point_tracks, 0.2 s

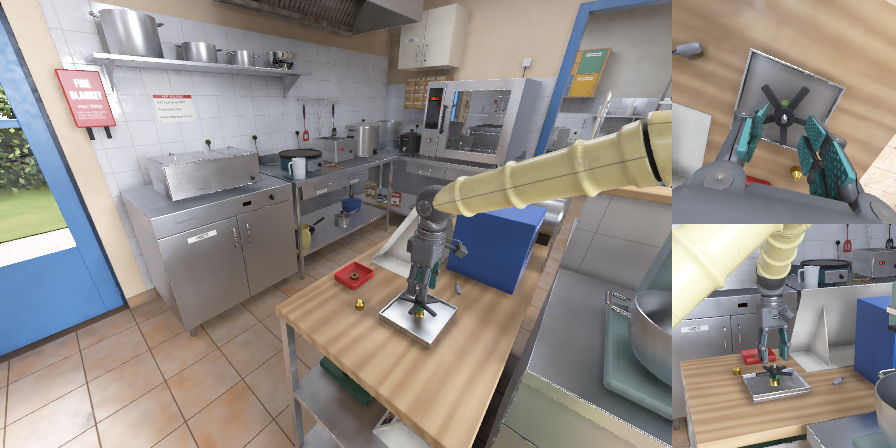R 227 164 702, 1 91 42, -63 33 -70, 50. Base. Camera 551, 0 -91 -42
0: (427.4, 245.6, 0.651)
1: (426.3, 278.7, 0.726)
2: (415.4, 291.9, 0.678)
base: (0.000, 0.000, 0.000)

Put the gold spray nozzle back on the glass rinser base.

0: (417.6, 238.2, 0.648)
1: (417.6, 272.2, 0.723)
2: (406.1, 285.0, 0.675)
